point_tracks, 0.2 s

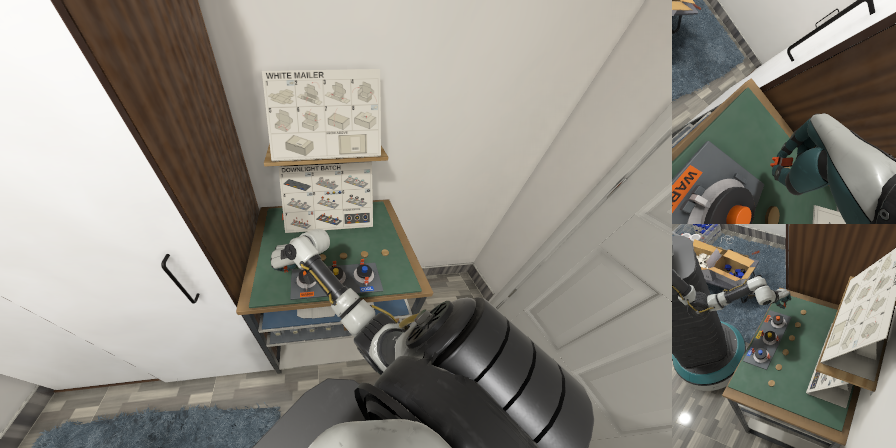R -183 163 811, -10 47 88, -99 3 -13, 1, tips 15 34 124, 16 56 125, 7 44 64, -10 41 57, -22 41 52. Base. Head -43 42. Camera 753, 0 -74 -67
0: (280.4, 256.5, 0.706)
1: (287.2, 267.7, 0.812)
2: (281.4, 268.1, 0.810)
3: (0.015, 0.034, 0.124)
4: (0.016, 0.056, 0.125)
5: (0.007, 0.044, 0.064)
6: (-0.010, 0.041, 0.057)
7: (-0.022, 0.041, 0.052)
base: (0.000, 0.000, 0.000)
head: (-0.749, 0.732)

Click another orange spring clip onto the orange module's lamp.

0: (296.4, 251.2, 0.730)
1: (300.8, 262.8, 0.837)
2: (295.3, 263.2, 0.834)
3: (0.018, 0.060, 0.112)
4: (0.021, 0.032, 0.112)
5: (0.007, 0.045, 0.062)
6: (-0.011, 0.041, 0.056)
7: (-0.021, 0.041, 0.051)
